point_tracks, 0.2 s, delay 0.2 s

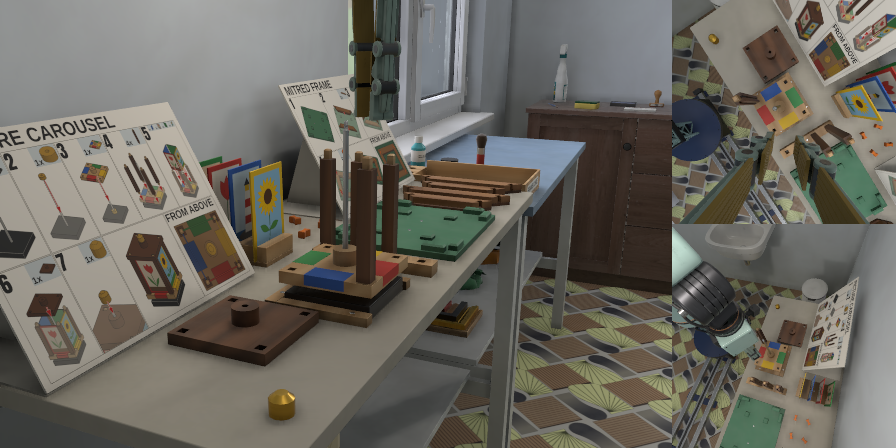R 53 -173 996, 0 97 26, -42 -23 88, 34. Camera 384, 0 -96 -27
0: (373.7, 10.9, 0.965)
1: (381.7, 101.6, 0.972)
2: (363.6, 98.4, 1.020)

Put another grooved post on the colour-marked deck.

0: (362.3, 44.7, 1.062)
1: (376.7, 126.1, 1.081)
2: (346.5, 123.4, 1.109)
